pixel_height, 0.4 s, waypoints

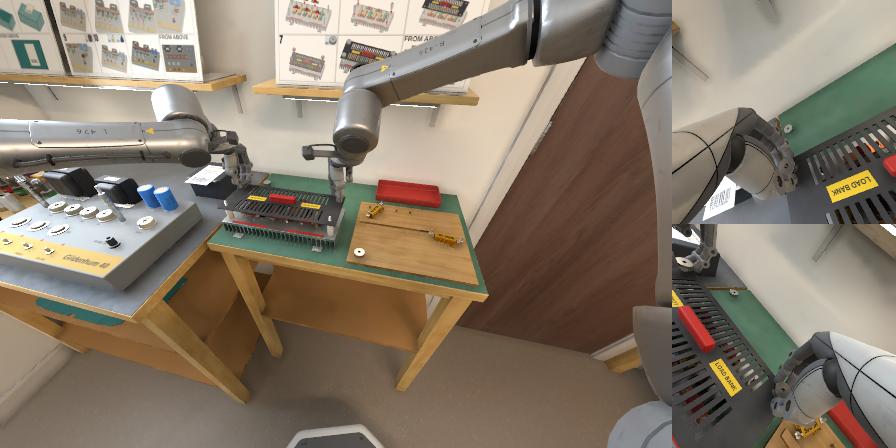R 6 324 493, 1 100 0, -14 0 99, 18, tips 16 35 134, 26 68 135, 7 69 135, -11 44 63. L -264 323 556, 0 100 -1, -9 -1 -100, 18, tips 16 -35 134, 26 -70 135, 7 -68 135, -11 -45 62. Base. Head -5 41. Camera 420, 0 65 76, 100 0 0

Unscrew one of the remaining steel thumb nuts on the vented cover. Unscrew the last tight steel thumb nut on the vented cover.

R338193098500453502499t500500500i500501500m500500500r500500500 L242180099501447501499t500500500i500499500m500499500r500500500 B500500500
